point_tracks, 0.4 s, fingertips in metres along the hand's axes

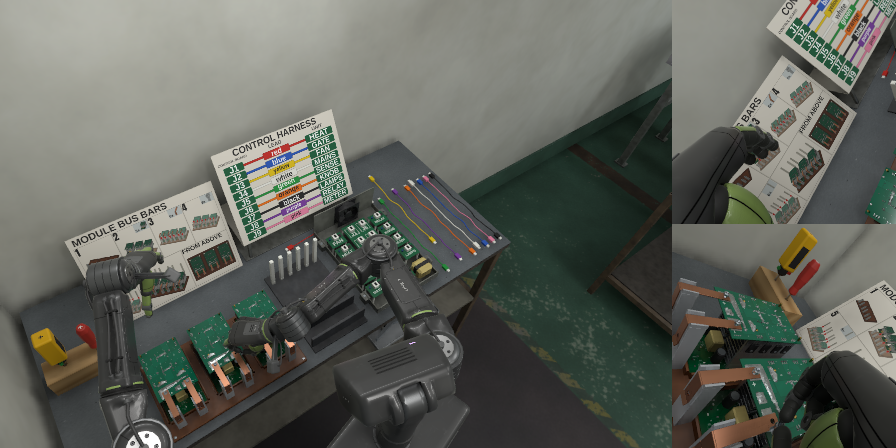R -246 331 1275, -23 59 78, -96 -27 -8, 0, tips 18 35 106, 19 54 108, 6 44 68, -10 42 60, -21 41 54. L -406 139 1096, -4 63 77, 8 77 -63, 96, tips 15 22 118, 21 -115 119, 4 -115 120, -13 -116 116, -28 -113 96. Base. Camera 1339, 5 -63 -78
0: (244.0, 331.1, 1.182)
1: (243.9, 351.4, 1.276)
2: (236.4, 349.4, 1.275)
3 thumb: (0.018, 0.035, 0.106)
4 index: (0.019, 0.054, 0.108)
5 middle: (0.006, 0.044, 0.068)
6 ring: (-0.010, 0.042, 0.060)
7 little: (-0.021, 0.041, 0.054)
10: (138.8, 253.9, 1.003)
11: (149.1, 308.2, 1.060)
12: (156.8, 263.7, 1.132)
13 thumb: (0.015, 0.022, 0.118)
14 index: (0.021, -0.115, 0.119)
15 middle: (0.004, -0.115, 0.120)
16 ring: (-0.013, -0.116, 0.116)
17 little: (-0.028, -0.113, 0.096)
base: (0.000, 0.000, 0.000)

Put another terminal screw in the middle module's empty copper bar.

0: (240.6, 334.9, 1.183)
1: (240.7, 354.9, 1.277)
2: (233.0, 352.9, 1.275)
3 thumb: (0.017, 0.037, 0.105)
4 index: (0.020, 0.051, 0.106)
5 middle: (0.006, 0.044, 0.067)
10: (138.9, 253.9, 1.003)
11: (149.2, 308.2, 1.060)
12: (156.9, 263.7, 1.132)
15 middle: (0.004, -0.115, 0.121)
